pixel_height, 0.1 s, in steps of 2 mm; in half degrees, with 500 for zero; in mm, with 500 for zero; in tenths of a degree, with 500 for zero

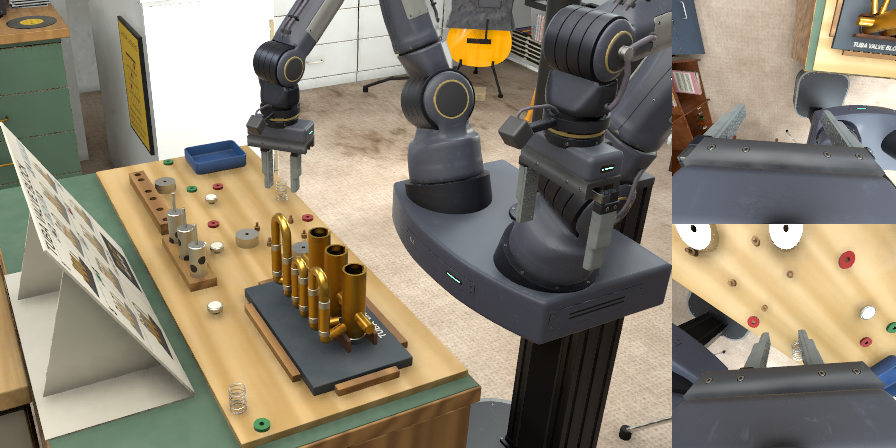R -94 651 1339, 0 100 0, -95 0 33, 40. L 259 459 815, 0 100 0, -44 0 90, 110. Base. Camera 1583, 0 48 88, 100 -1 0

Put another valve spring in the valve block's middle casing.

R280174468500500500500 L557233562500500500500 B500500500
